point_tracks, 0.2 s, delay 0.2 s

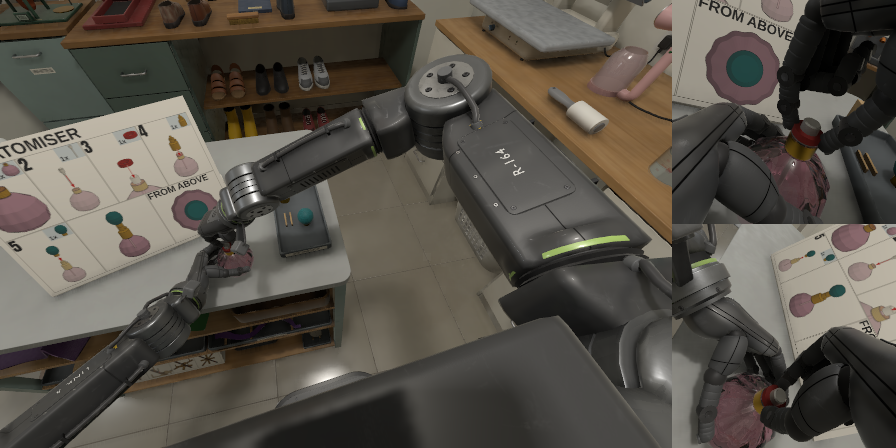R -227 45 558, -1 55 83, -99 -12 7, 8, tips 13 25 104, 13 53 105, 6 38 53, -9 36 48, -19 35 43. L -224 72 601, 69 -18 70, 62 64 -45, 69, tips 13 3 104, 18 -76 106, 3 -81 105, -10 -79 102, -23 -76 91. Base. Camera 569, 0 -57 -82
0: (202.9, 210.6, 0.458)
1: (232.6, 245.4, 0.557)
2: (219.8, 243.6, 0.559)
3: (0.013, 0.025, 0.104)
4: (0.013, 0.053, 0.105)
5: (0.006, 0.038, 0.053)
6: (-0.009, 0.036, 0.048)
7: (-0.019, 0.035, 0.043)
10: (176.2, 271.5, 0.517)
11: (244.6, 269.3, 0.581)
12: (226.7, 241.8, 0.621)
13: (0.013, 0.003, 0.104)
14: (0.018, -0.076, 0.106)
15: (0.003, -0.081, 0.105)
16: (-0.010, -0.079, 0.102)
17: (-0.023, -0.076, 0.091)
base: (0.000, 0.000, 0.000)

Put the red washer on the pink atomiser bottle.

0: (202.8, 210.9, 0.459)
1: (232.7, 245.9, 0.557)
2: (219.9, 243.5, 0.560)
3: (0.013, 0.024, 0.104)
4: (0.013, 0.054, 0.105)
6: (-0.009, 0.036, 0.047)
7: (-0.018, 0.035, 0.043)
10: (176.4, 271.7, 0.518)
11: (243.1, 267.1, 0.585)
12: (228.2, 244.3, 0.618)
13: (0.011, -0.008, 0.105)
14: (0.017, -0.070, 0.105)
15: (0.003, -0.077, 0.105)
16: (-0.009, -0.077, 0.102)
